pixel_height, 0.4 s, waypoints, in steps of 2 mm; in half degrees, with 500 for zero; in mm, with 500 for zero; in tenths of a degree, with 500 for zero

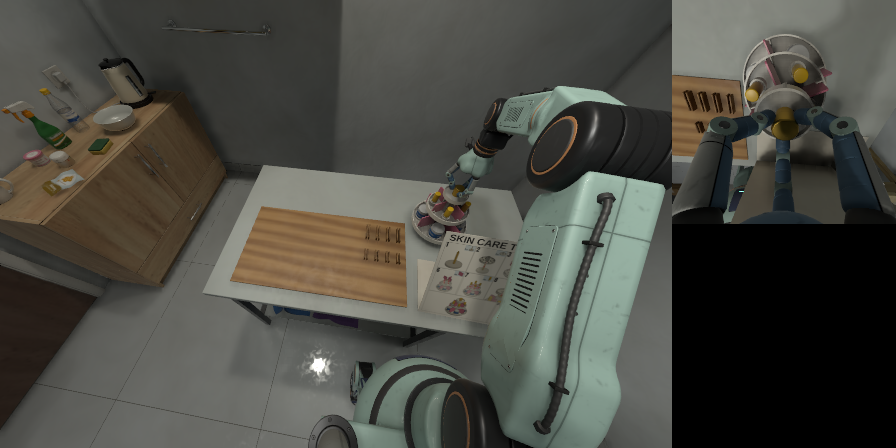R 412 556 517, 0 100 -1, 83 0 -55, 25, tips 0 -19 146, 19 11 146, -19 9 147. Base. Camera 1559, 0 83 56, 100 0 0

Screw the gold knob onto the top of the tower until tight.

R459187502500601499485t500513494i485491492m517492492 B500500500
